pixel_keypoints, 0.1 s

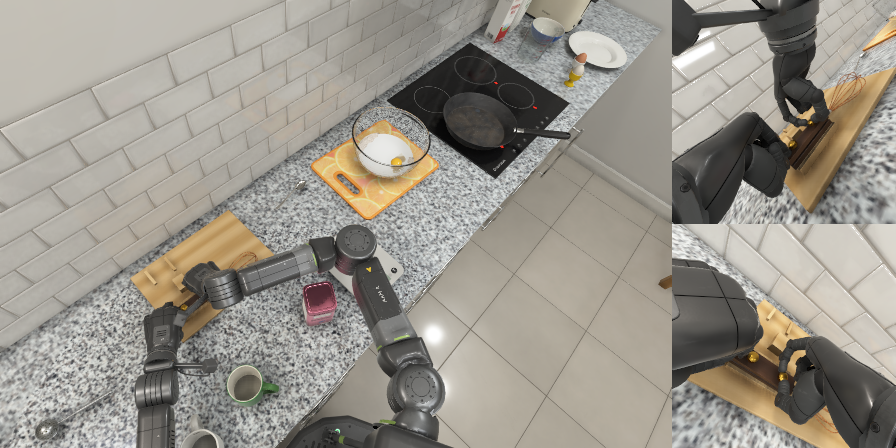R -342 181 1023, -10 52 85, -72 -63 30, 1, tips 16 35 106, 26 58 108, 7 44 67, -10 40 59, -21 40 54. L -393 227 981, -19 0 98, 13 99 2, 0, tips 21 -44 80, 17 -51 125, 6 -44 75, -10 -40 66, -22 -38 60. Base. Camera 1046, 10 -51 -85

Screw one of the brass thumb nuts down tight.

R359575501369606501368599501t504512494i495487491m500500498r500501498l500501499 L333654515344643513344631513t500500500i500498500m500500500r500500501l500500500 B500500500
